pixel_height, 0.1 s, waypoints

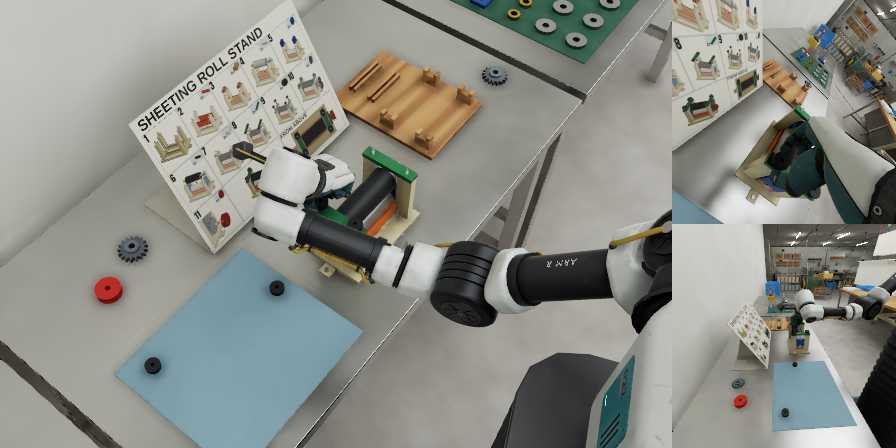R -29 1083 805, 0 100 -1, 53 0 85, 17, tips 16 25 124, 16 69 126, 7 44 63, -9 42 56, -22 41 51. Base. Camera 1233, 0 82 57, 100 0 0

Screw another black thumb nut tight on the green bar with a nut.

R320200150500417500501t500500500i499501500m499499508r500499504l501497504 B500500500
